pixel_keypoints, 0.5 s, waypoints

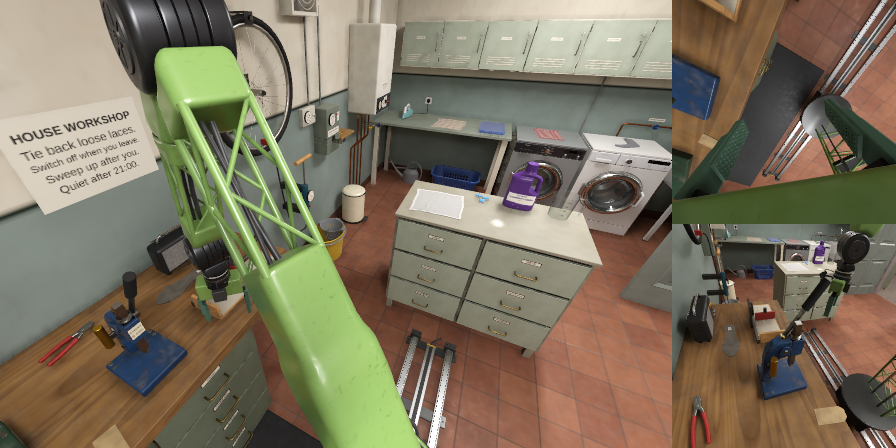R -314 257 838, 0 83 56, 96 -15 22, 104. Camera 924, 0 -83 -56

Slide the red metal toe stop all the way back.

R385578531373626533412616524
